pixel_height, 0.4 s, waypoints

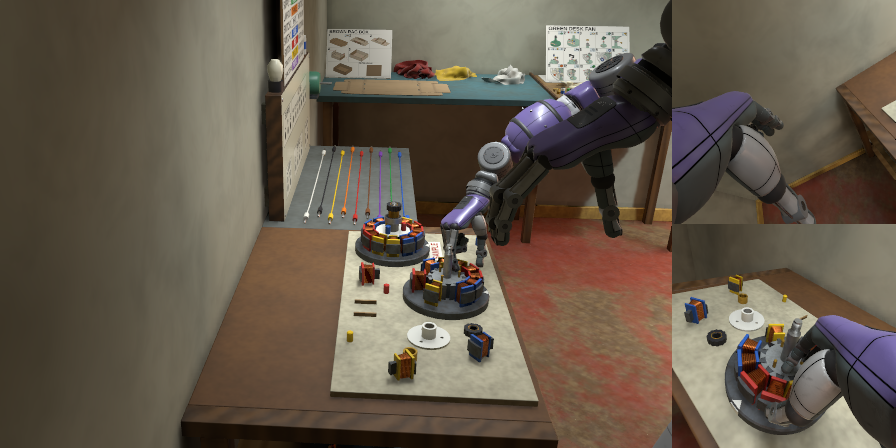R 272 607 1223, 12 93 -34, -91 -3 -42, 25, tips 15 19 125, 15 75 125, 6 44 74, -10 40 66. L 225 269 628, 0 100 0, 100 0 0, 96, tips 15 12 123, 21 -106 124, 4 -106 125, -13 -107 122. Base. Camera 684, 0 39 92, 100 -1 0

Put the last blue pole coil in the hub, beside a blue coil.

R476239135509498504499t500500500i500499500m500500500r500500500 L554225415 B500500500
